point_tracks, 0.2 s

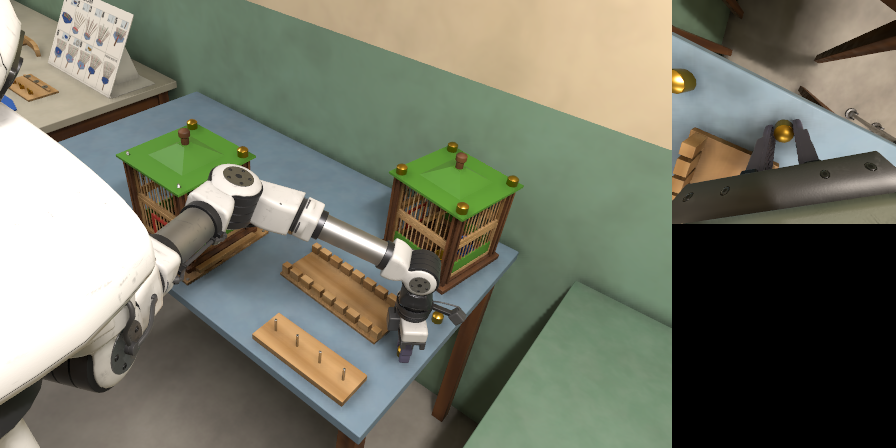R 139 261 1092, -7 78 62, 0 63 -78, 25. Base. Camera 889, 7 -78 -63
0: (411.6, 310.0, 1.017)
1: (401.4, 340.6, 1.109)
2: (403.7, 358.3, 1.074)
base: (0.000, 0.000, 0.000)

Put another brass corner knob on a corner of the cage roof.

0: (412.6, 299.5, 1.000)
1: (402.7, 336.1, 1.083)
2: (403.8, 344.2, 1.067)
